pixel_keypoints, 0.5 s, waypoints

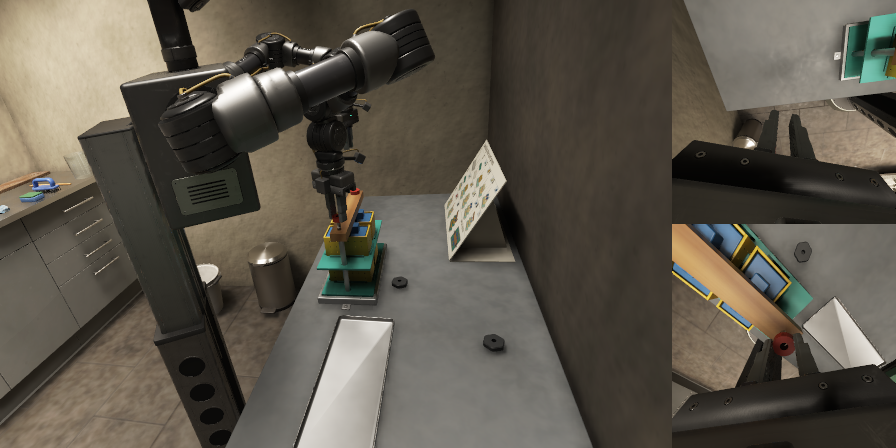R 5 -22 997, 13 89 44, 69 24 -68, 27. L 45 -288 1406, 13 89 44, -53 43 -72, 16. Base. Camera 1486, -13 -89 -44

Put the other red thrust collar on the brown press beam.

R495424503496487500506492505 L507332500509384499514379500 B500500500
